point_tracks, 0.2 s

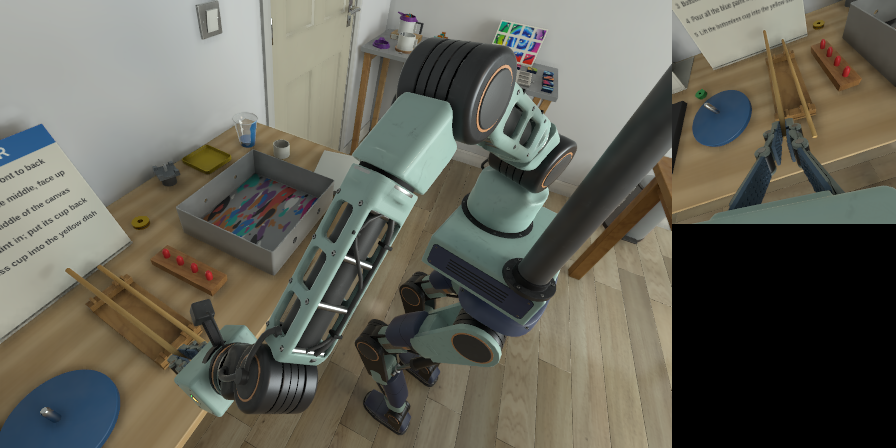R -251 220 554, -67 20 71, 51 -56 65, 8. Base. Camera 641, 9 -71 -70
0: (212.6, 363.4, 0.468)
1: (175.5, 363.8, 0.545)
2: (189.3, 349.7, 0.563)
base: (0.000, 0.000, 0.000)

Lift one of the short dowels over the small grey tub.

0: (210.5, 358.6, 0.456)
1: (175.0, 357.3, 0.535)
2: (185.2, 347.1, 0.548)
